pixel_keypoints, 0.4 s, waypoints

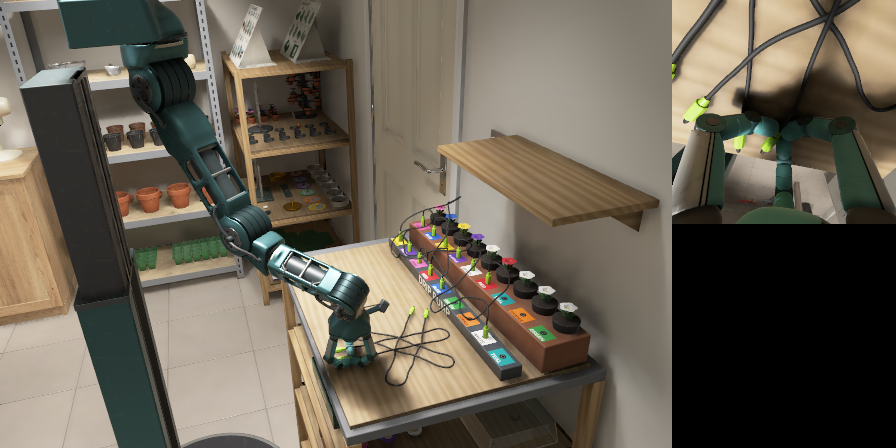R 34 312 1208, 5 90 43, 3 43 -90, 5, tips 0 -15 135, 5 3 134, -10 5 134. Base. Camera 808, -5 -90 -43

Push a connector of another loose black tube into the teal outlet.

R512641499514703496515711501t500506497i494497495m506497497 B500500500
